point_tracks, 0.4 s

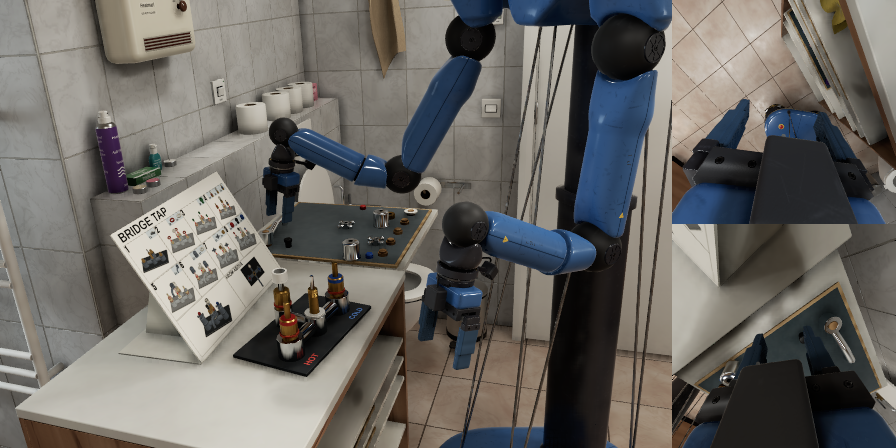R -152 -26 1649, -8 93 37, -71 -31 63, 54. L 187 214 1069, -11 96 27, -44 -29 85, 94. Base. Camera 1564, -7 -93 -36
0: (280.5, 170.3, 1.605)
1: (287.4, 217.4, 1.626)
2: (269.3, 209.1, 1.672)
10: (453.8, 281.8, 1.037)
11: (423.8, 331.5, 1.118)
12: (462.6, 361.9, 1.021)
base: (0.000, 0.000, 0.000)

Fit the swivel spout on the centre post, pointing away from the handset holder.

0: (261.6, 168.5, 1.690)
1: (276.9, 210.9, 1.717)
2: (254.5, 208.3, 1.749)
10: (453.8, 281.7, 1.037)
11: (423.9, 331.4, 1.118)
12: (462.6, 361.8, 1.021)
